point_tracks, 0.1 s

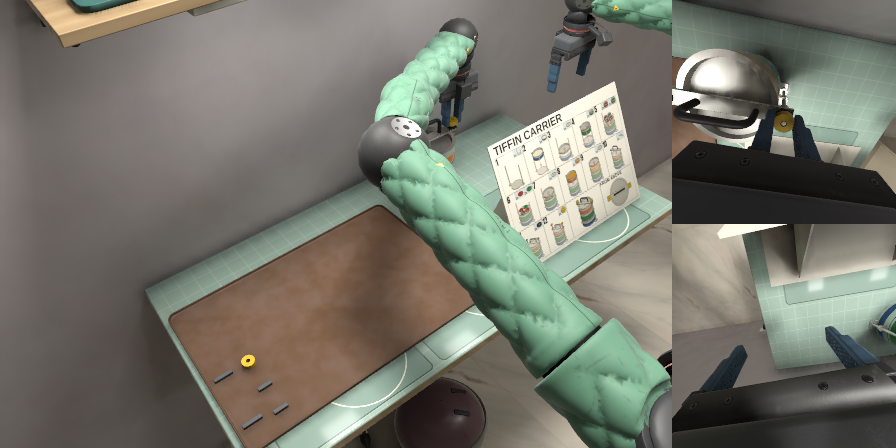R 579 -365 1391, 8 74 67, -78 46 -42, 110. L 288 -262 1381, 7 74 67, 86 -39 34, 25. Base. Camera 946, -8 -74 -67
0: (575.9, 31.0, 1.311)
1: (581.2, 68.6, 1.419)
2: (549.7, 86.7, 1.364)
10: (453.9, 73.7, 1.301)
11: (457.7, 115.0, 1.389)
12: (443.5, 120.9, 1.374)
base: (0.000, 0.000, 0.000)

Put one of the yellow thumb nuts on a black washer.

0: (576.0, 31.0, 1.311)
1: (581.3, 68.6, 1.419)
2: (549.8, 86.7, 1.364)
10: (454.1, 74.0, 1.301)
11: (454.9, 117.9, 1.381)
12: (446.7, 118.6, 1.381)
